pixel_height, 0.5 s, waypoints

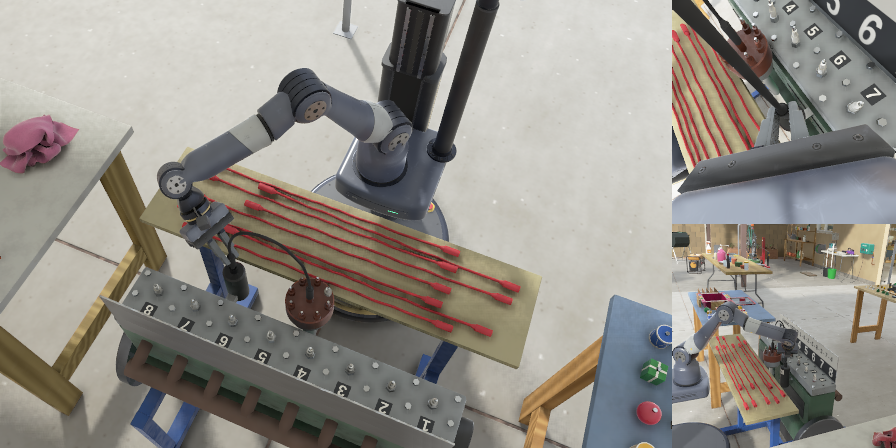R -198 1284 645, 48 76 -43, -67 1 -74, 17. Base. Camera 1419, 4 87 50, 100 -4 0

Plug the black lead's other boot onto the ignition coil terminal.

R230259109501500501483 B500500500
